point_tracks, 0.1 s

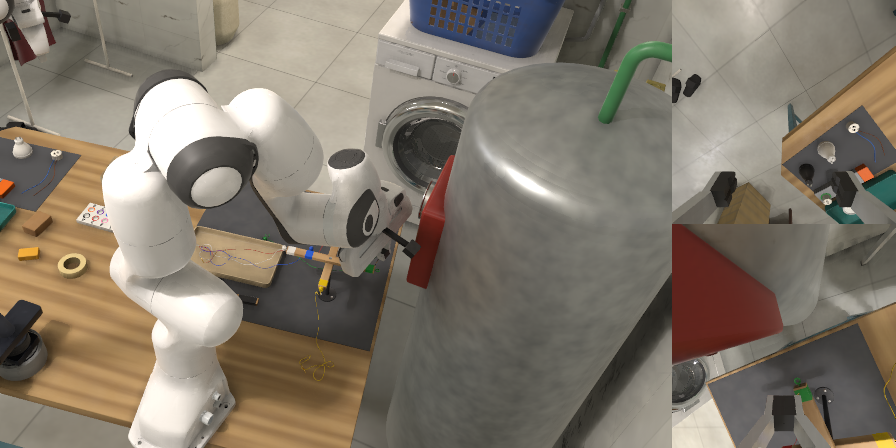R 101 60 1389, 29 64 71, -62 69 -37, 0. L -803 -472 1760, -3 66 75, 55 64 -54, 80. Camera 1218, 7 -69 -72
0: (368.1, 214.6, 1.304)
1: (385.4, 248.1, 1.393)
2: (379.7, 254.8, 1.385)
10: (20.9, 6.4, 1.670)
11: (41.2, 56.4, 1.733)
12: (30.0, 37.9, 1.787)

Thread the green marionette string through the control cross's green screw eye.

0: (368.1, 218.5, 1.301)
1: (386.6, 249.2, 1.392)
2: (381.2, 256.3, 1.386)
10: (20.9, 6.4, 1.670)
11: (41.3, 56.3, 1.733)
12: (30.1, 37.9, 1.787)
